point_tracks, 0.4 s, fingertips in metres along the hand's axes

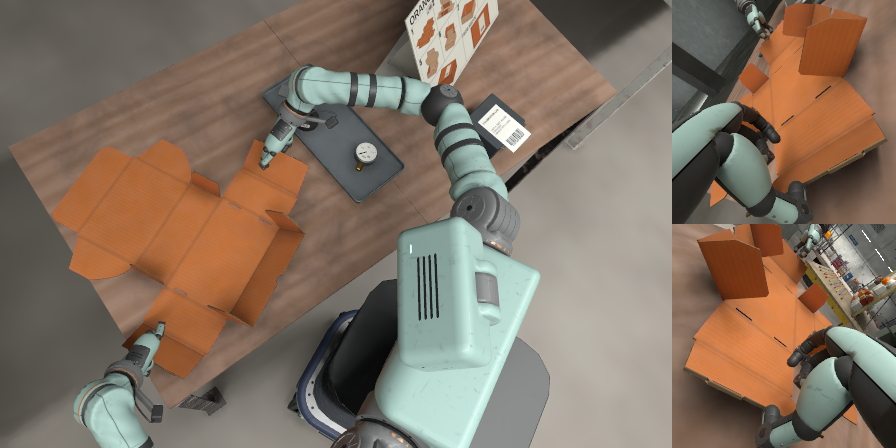R -141 -148 1240, -19 42 89, -64 63 -44, 30, tips 12 10 91, 13 68 92, 5 37 62. L -356 248 1068, -8 22 97, -25 94 -23, 30, tips 12 -10 91, 13 -68 91, 5 -37 63. Base. Camera 1179, 12 -34 -93
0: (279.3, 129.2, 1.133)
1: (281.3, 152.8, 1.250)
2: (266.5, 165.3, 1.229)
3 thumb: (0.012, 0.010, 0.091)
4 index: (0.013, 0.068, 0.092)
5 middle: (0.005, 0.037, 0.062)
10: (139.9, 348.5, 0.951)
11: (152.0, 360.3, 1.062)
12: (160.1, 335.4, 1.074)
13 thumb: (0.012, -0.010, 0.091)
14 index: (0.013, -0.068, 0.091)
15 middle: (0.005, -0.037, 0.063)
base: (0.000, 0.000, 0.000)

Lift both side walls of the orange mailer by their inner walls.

0: (261.0, 149.2, 1.104)
1: (273.8, 161.8, 1.225)
2: (260.3, 175.5, 1.217)
3 thumb: (0.015, 0.014, 0.090)
4 index: (0.013, 0.068, 0.091)
5 middle: (0.005, 0.037, 0.063)
10: (155.7, 313.9, 0.968)
11: (160.6, 343.6, 1.062)
12: (168.7, 322.6, 1.084)
13 thumb: (0.016, -0.015, 0.088)
15 middle: (0.005, -0.036, 0.063)
